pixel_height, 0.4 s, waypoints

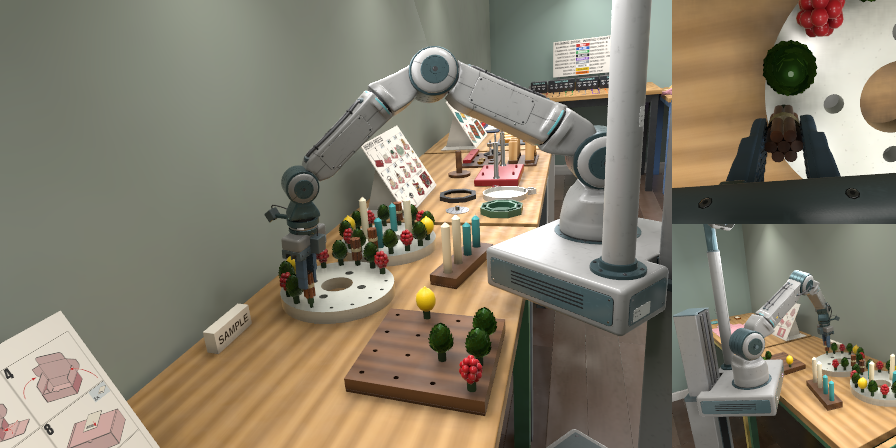R -122 462 1039, -7 100 4, 48 0 88, 26. Base. Camera 559, -4 31 95, 99 12 0

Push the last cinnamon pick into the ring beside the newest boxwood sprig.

R308285083500500500475 B500500500
